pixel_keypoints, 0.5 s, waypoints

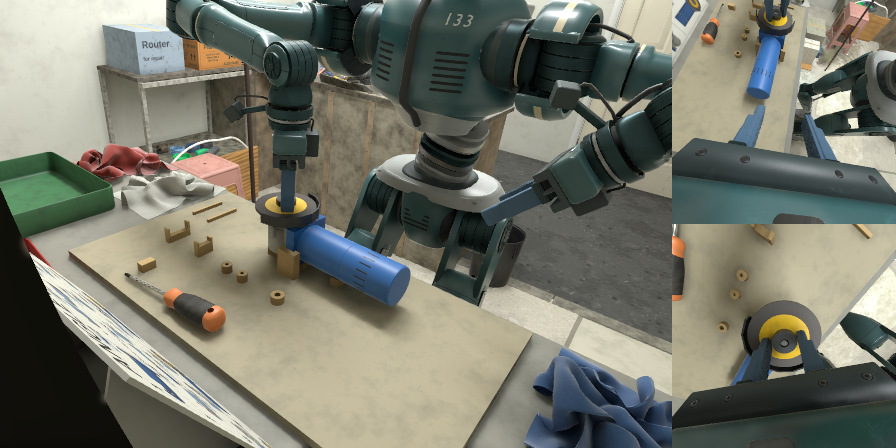R -79 -42 740, -8 88 47, -10 -48 87, 36. L 213 -22 581, -60 38 70, 62 -33 71, 52. Base. Camera 438, 7 -88 -47

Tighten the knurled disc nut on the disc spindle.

R453353502451474497450449506 L758407500 B500500500
